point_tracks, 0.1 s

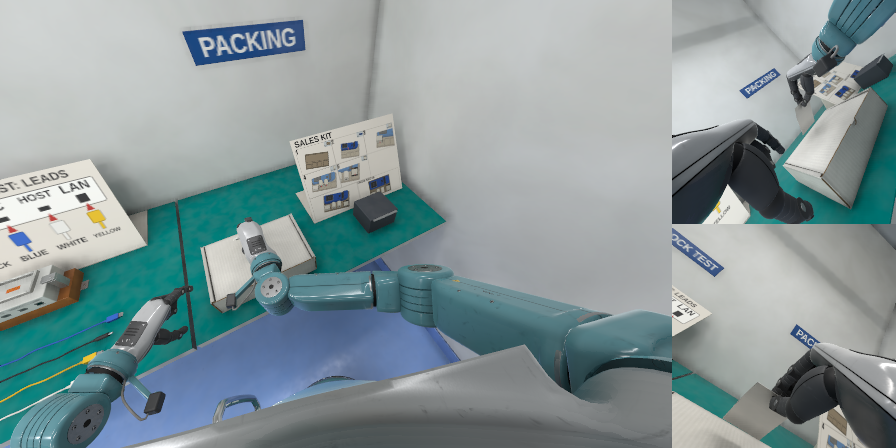R -235 25 591, -43 -9 90, -20 -96 -19, 0, tips 15 37 124, 21 49 125, 4 51 125. L -345 195 512, 3 14 99, -5 99 -13, 51, tips 15 -2 124, 15 -92 126, 7 -44 74. Base. Head -12 50. Camera 656, 0 -64 -77
0: (249.9, 239.4, 0.483)
1: (246.8, 236.0, 0.593)
2: (244.7, 228.8, 0.589)
3: (0.015, 0.037, 0.124)
4: (0.021, 0.049, 0.125)
5: (0.004, 0.051, 0.125)
10: (136.9, 325.0, 0.393)
11: (182.2, 324.8, 0.507)
12: (186.4, 292.5, 0.517)
13: (0.015, -0.002, 0.124)
14: (0.015, -0.092, 0.126)
15: (0.007, -0.044, 0.074)
base: (0.000, 0.000, 0.000)
head: (-0.202, 0.879)

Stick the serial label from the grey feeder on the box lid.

0: (250.1, 239.6, 0.483)
1: (247.0, 236.2, 0.593)
2: (244.9, 229.0, 0.589)
3: (0.015, 0.041, 0.123)
4: (0.020, 0.046, 0.124)
5: (0.004, 0.050, 0.124)
10: (136.7, 324.9, 0.393)
11: (182.1, 324.7, 0.507)
12: (186.3, 292.3, 0.517)
14: (0.015, -0.091, 0.126)
head: (-0.199, 0.879)
